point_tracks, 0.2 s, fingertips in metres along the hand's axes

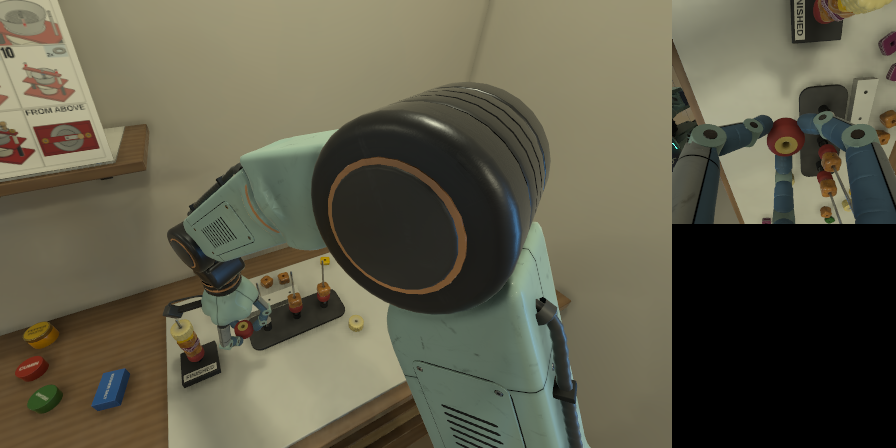R -187 211 574, -1 76 65, 14 -64 75, 30, tips 0 -21 146, 20 11 146, -23 13 146. Base. Camera 695, 0 -79 -61
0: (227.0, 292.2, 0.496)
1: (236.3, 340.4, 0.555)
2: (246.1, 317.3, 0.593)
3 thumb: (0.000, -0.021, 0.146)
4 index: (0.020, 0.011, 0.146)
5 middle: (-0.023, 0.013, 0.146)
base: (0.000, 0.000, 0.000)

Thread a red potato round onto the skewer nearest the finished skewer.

0: (233.1, 264.1, 0.501)
1: (242.5, 311.3, 0.566)
2: (251.7, 296.7, 0.592)
3 thumb: (0.000, -0.012, 0.143)
4 index: (0.009, 0.006, 0.141)
5 middle: (-0.011, 0.007, 0.142)
